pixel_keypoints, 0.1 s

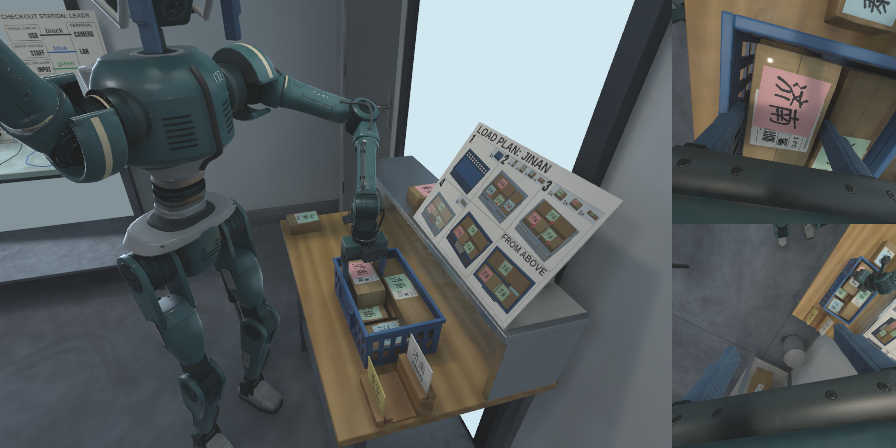R -164 -221 443, 0 84 54, 51 -46 72, 110. L 73 136 1015, 1 84 55, 97 -15 21, 86. Base. Camera 775, 0 -84 -54

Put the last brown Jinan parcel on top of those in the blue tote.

R336088501 L528515494546564495505576493
